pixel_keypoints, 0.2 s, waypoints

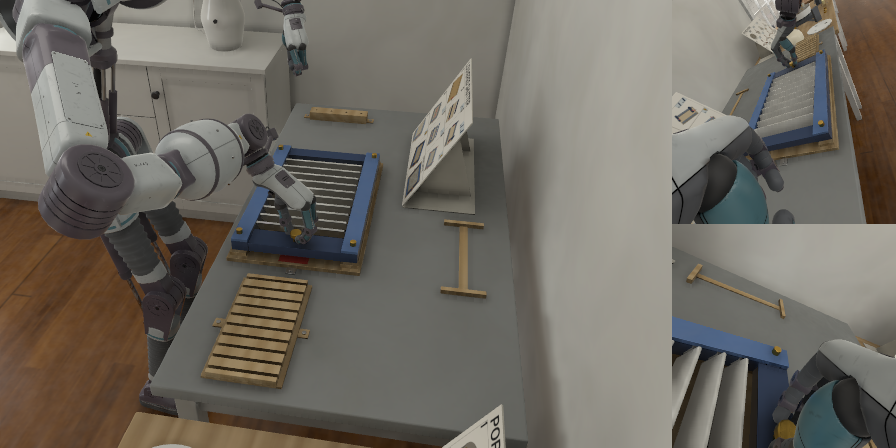R -92 15 1435, 1 79 61, 83 33 -44, 17, tips 21 39 153, 30 76 155, 6 77 154. L -125 -467 1895, 1 81 59, -31 -56 77, 11, tips 24 -36 133, 26 -81 135, 9 -54 92. Base. Camera 1736, 0 -81 -59

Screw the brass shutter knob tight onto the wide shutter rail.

R458444501457505499462513499t502517495i499489496m501495498 L457216500458269502460277498t500500501i500499500m500500500 B500500500
